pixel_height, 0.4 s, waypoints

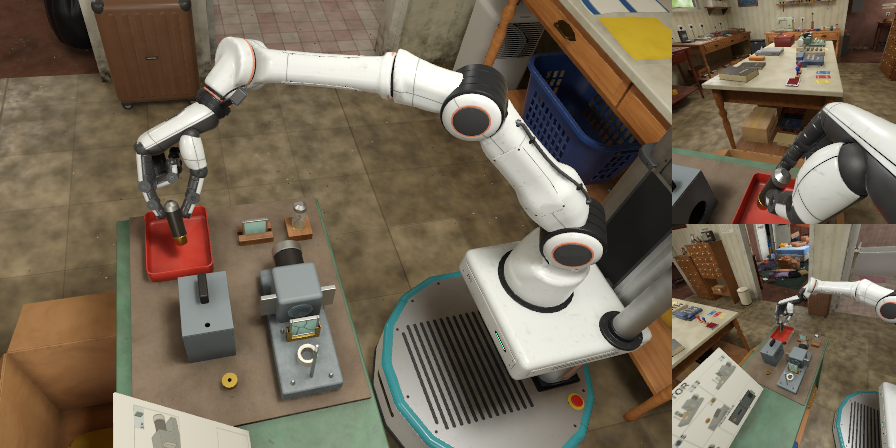R -216 763 610, 6 79 -61, -98 -6 -18, 11, tips 21 42 176, 22 85 178, 10 64 89, -14 60 80, -31 60 72. Base. Camera 893, 9 78 62, 99 -11 0

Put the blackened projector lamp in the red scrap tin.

R171210121500499500489t502509498i502490497m500500500r500501499l501500500 B500500500
